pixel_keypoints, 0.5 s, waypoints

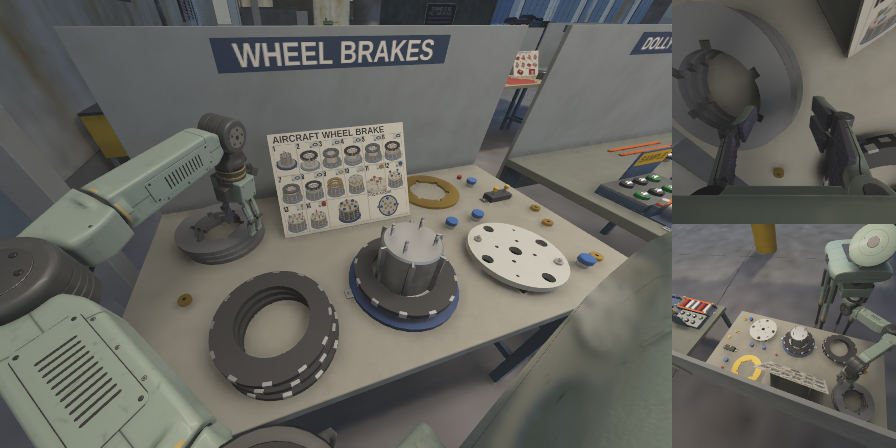R -256 -4 655, -10 74 67, 93 32 -21, 68. Base. Head -34 40. Camera 507, 0 -77 -64

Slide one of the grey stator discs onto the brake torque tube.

R395441520389487518416502520 B500500500 E500500
